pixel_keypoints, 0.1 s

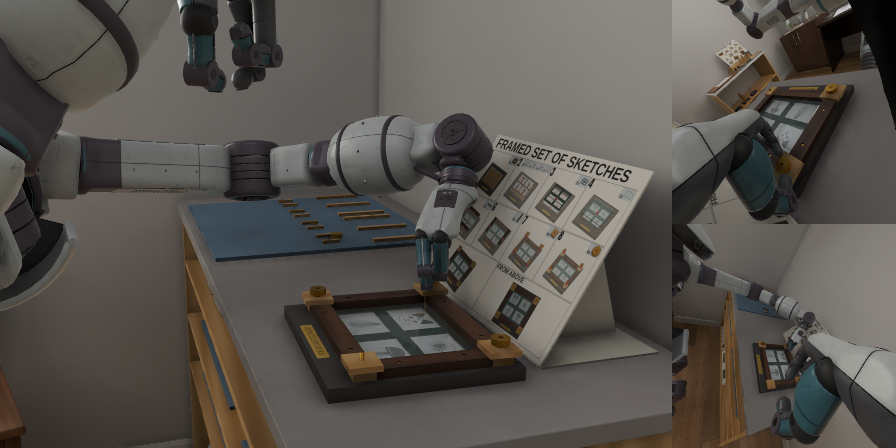R -96 -121 672, -1 97 24, 38 -22 90, 16, tips 24 32 133, 26 84 135, 8 55 93. L 160 103 1193, -1 97 22, 31 -21 93, 19, tips 24 -30 133, 25 -85 135, 9 -55 87. Base. Camera 427, 0 -97 -24

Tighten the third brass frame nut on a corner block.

R392118500385305497407301503t500500500m500500500 L599483500596585499596595502t499498499i500501500m499501506 B500500500
